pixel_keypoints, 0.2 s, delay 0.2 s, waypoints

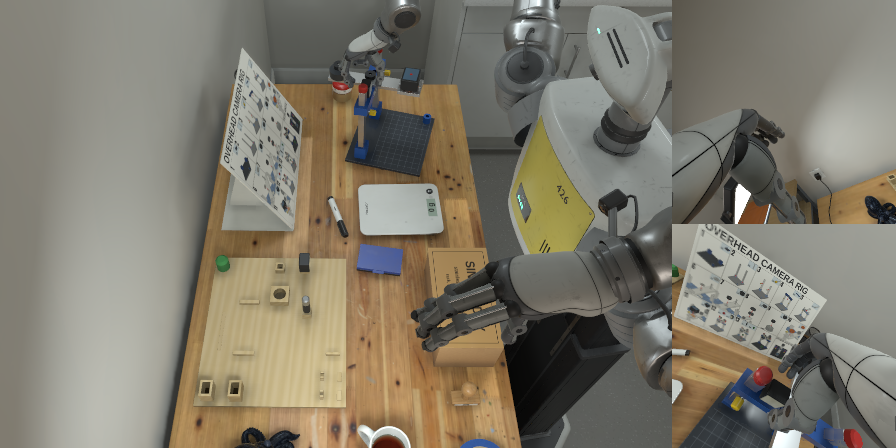R 75 -373 1492, 14 61 78, -96 -12 26, 55, tips 13 15 134, 26 86 135, 7 86 135, -11 43 71. L 146 110 625, -47 61 64, 86 17 48, 104, tips 9 10 133, 25 -112 135, 6 -113 135, -11 -113 131. Base. Camera 1229, 0 -59 -81

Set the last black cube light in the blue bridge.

R521211466538278464512269470t500500500i500499500m500499500r500500500 L708557498672655499587642500
